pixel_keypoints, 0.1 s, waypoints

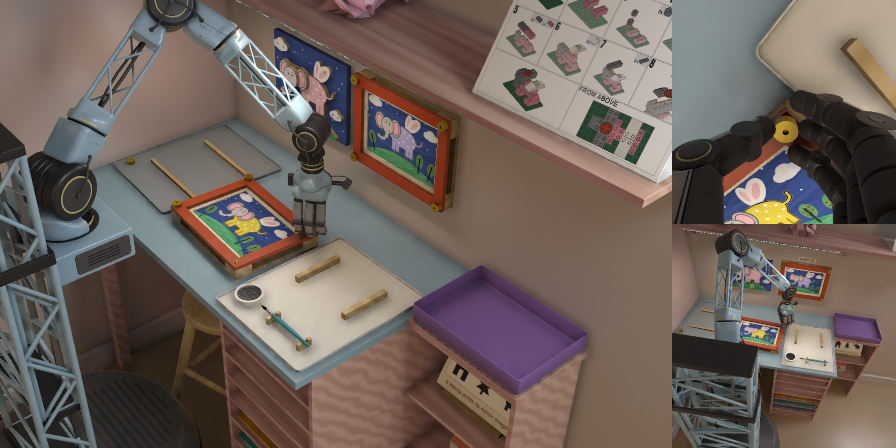R -61 1 2440, 0 82 58, -18 57 -80, 22, tips 0 -21 175, 30 14 176, 0 25 179, -30 15 176. Base. Camera 1482, 0 -82 -58

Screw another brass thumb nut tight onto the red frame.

R475443500478495498474503503t500508497i500500500m500490497r500500500
